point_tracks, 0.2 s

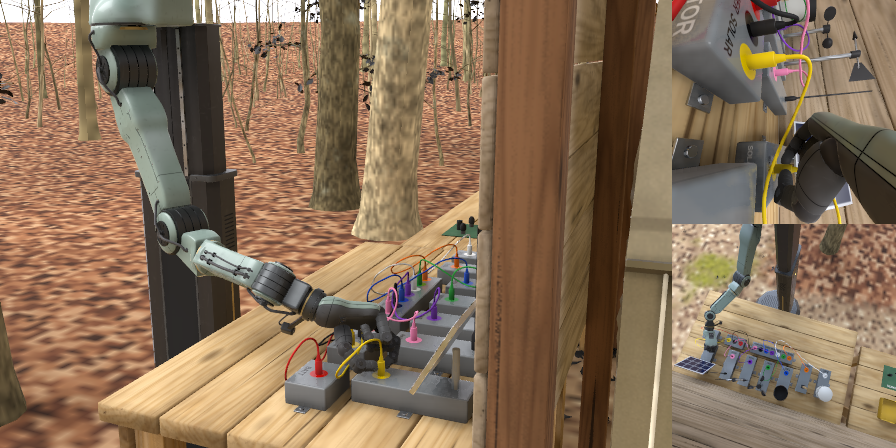R 87 269 1342, 43 78 -45, 89 -30 34, 1, tips 19 41 129, 24 69 133, 8 54 76, -14 51 67. Base. Camera 625, -2 -97 -23
0: (353.6, 313.7, 1.396)
1: (377.1, 370.0, 1.338)
2: (387.0, 365.8, 1.345)
3: (0.019, 0.041, 0.129)
4: (0.024, 0.069, 0.133)
5: (0.008, 0.054, 0.076)
6: (-0.014, 0.051, 0.067)
base: (0.000, 0.000, 0.000)

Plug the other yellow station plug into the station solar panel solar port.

0: (353.1, 304.1, 1.393)
1: (375.2, 361.4, 1.339)
2: (385.8, 357.1, 1.346)
3: (0.019, 0.040, 0.129)
4: (0.023, 0.069, 0.133)
